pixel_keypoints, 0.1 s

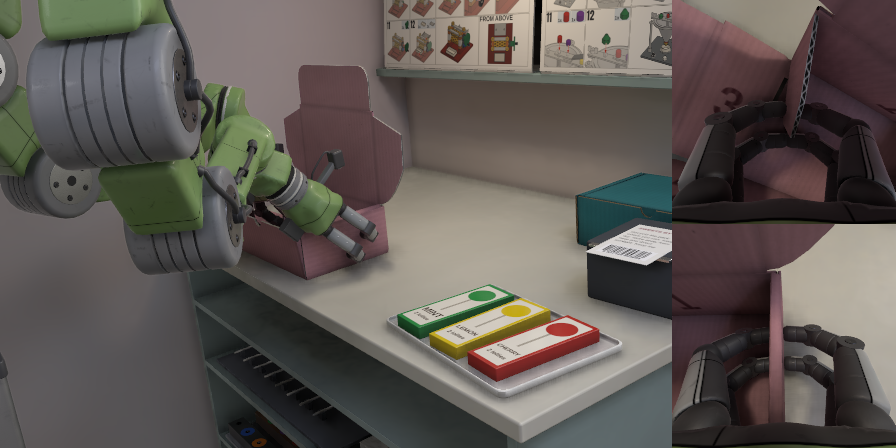R 38 35 1135, 65 52 55, 55 18 -82, 4, tips 18 -15 131, 18 5 130, -18 6 129, -18 -15 128. L -86 18 1303, 37 77 52, 84 -4 -54, 0, tips 18 10 131, 18 -5 131, -18 -2 127, -18 8 128. Base. Camera 1273, -12 -95 -29

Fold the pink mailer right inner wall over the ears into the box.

R468498502521550500528553503t499498500i500500500m500500500r500500500 L419448502454531501445531501t500487490i500520485m500516490r500480489 B500500500
